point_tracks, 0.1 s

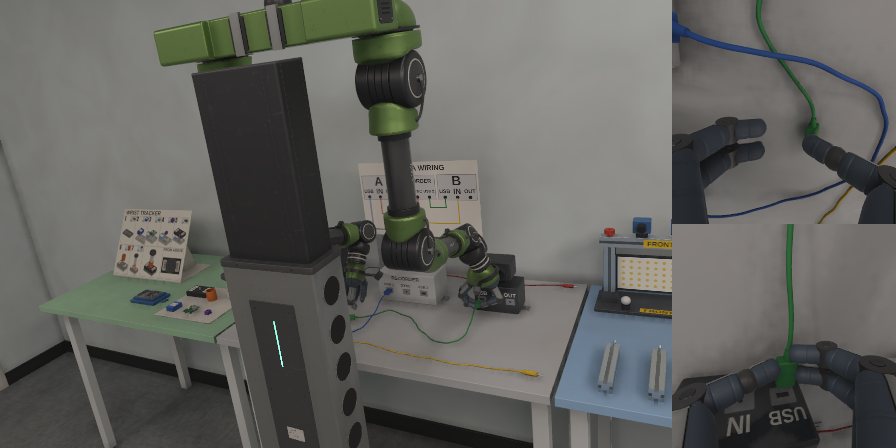R 422 247 1688, 1 86 52, -94 -16 29, 8, tips 0 -11 127, 12 13 129, -12 16 132. L 66 258 1812, 4 91 41, -30 40 -87, 31, tips 0 25 129, 12 -24 131, -12 -24 130. Base. Camera 1576, -15 -94 -29
0: (482.3, 273.4, 1.626)
1: (482.2, 307.2, 1.684)
2: (472.5, 305.3, 1.692)
3: (0.000, -0.011, 0.127)
4: (0.012, 0.013, 0.129)
5: (-0.012, 0.016, 0.132)
10: (354.7, 271.1, 1.764)
11: (353.5, 308.5, 1.790)
12: (357.9, 300.0, 1.835)
13: (0.000, 0.025, 0.129)
14: (0.012, -0.024, 0.131)
15: (-0.012, -0.024, 0.130)
base: (0.000, 0.000, 0.000)

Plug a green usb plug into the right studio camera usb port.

0: (483.2, 271.4, 1.635)
1: (482.0, 304.9, 1.694)
2: (475.2, 303.5, 1.700)
3: (0.000, 0.002, 0.118)
4: (0.012, 0.003, 0.124)
5: (-0.012, 0.001, 0.123)
10: (354.7, 271.1, 1.764)
11: (353.6, 308.5, 1.790)
12: (357.9, 300.0, 1.835)
14: (0.012, -0.023, 0.131)
15: (-0.012, -0.024, 0.131)
